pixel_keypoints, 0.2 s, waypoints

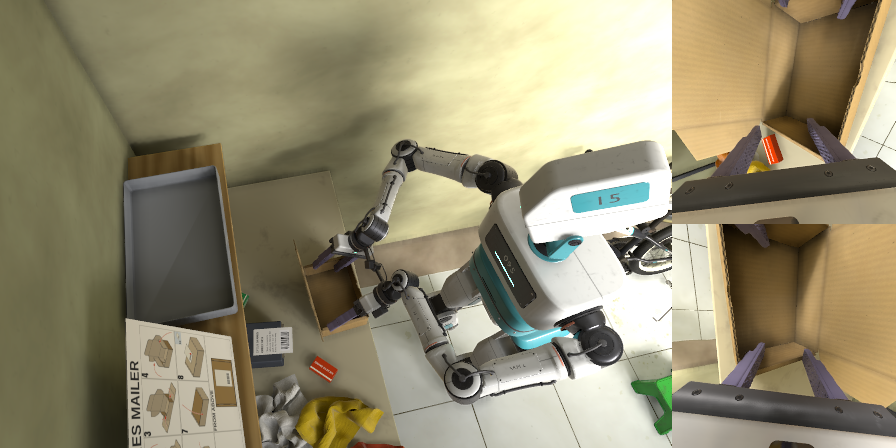R -30 135 1507, -55 48 69, -83 -17 -54, 70. L 14 296 1414, -68 53 51, 56 -9 83, 85. Base. Camera 2235, 2 -47 -88

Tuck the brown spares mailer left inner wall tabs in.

R510539505500566504479562509 L531617502514640501492647505 B500500500
